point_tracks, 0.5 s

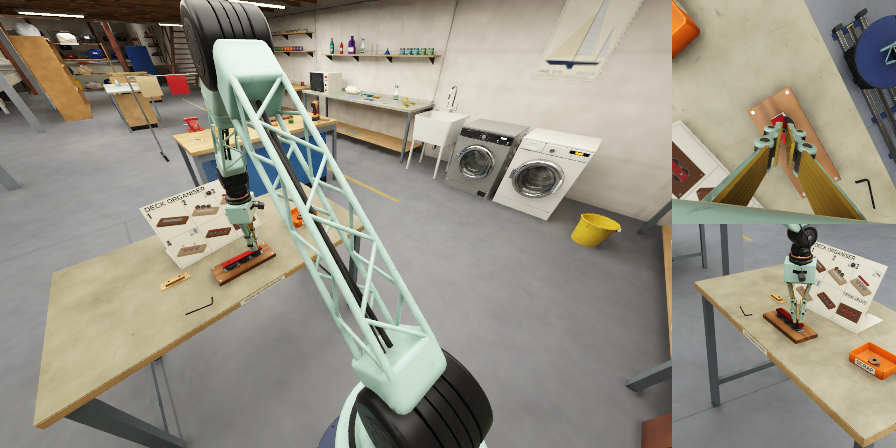R -371 95 1006, 0 79 61, 7 61 -79, 8. Base. Camera 769, 0 -79 -61
0: (245.9, 223.0, 0.932)
1: (253.0, 242.1, 1.017)
2: (251.7, 246.3, 0.995)
base: (0.000, 0.000, 0.000)

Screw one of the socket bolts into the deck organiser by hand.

0: (245.9, 223.0, 0.932)
1: (254.4, 243.1, 1.011)
2: (250.4, 245.4, 1.000)
